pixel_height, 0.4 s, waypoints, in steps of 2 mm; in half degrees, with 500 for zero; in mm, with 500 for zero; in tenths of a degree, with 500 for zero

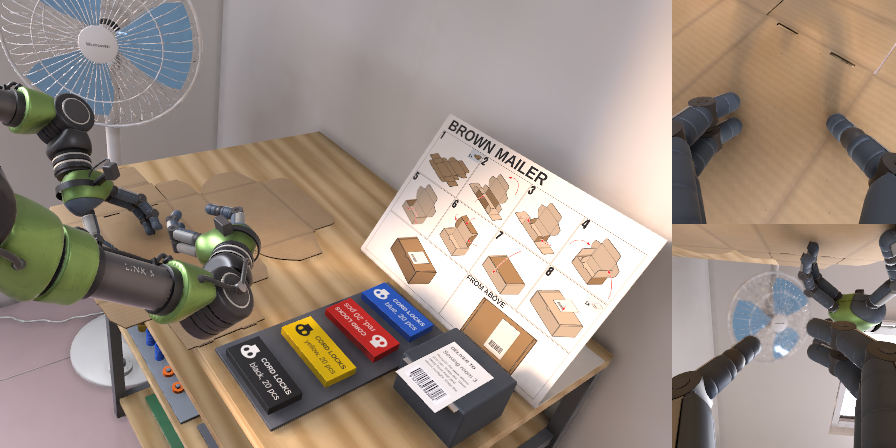R -142 541 772, -55 18 81, -80 17 -58, 38, tips 0 -28 145, 12 27 147, -12 27 147. L -249 632 810, 73 66 -15, -29 10 -95, 71, tips 0 45 145, 12 -44 147, -12 -43 147. Base. Camera 1433, 9 56 83, 99 -15 0

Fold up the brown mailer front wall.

R208217443482502506504t500498500i500502500m500502500 L135242398500500501501t500500500i500500500m500499500
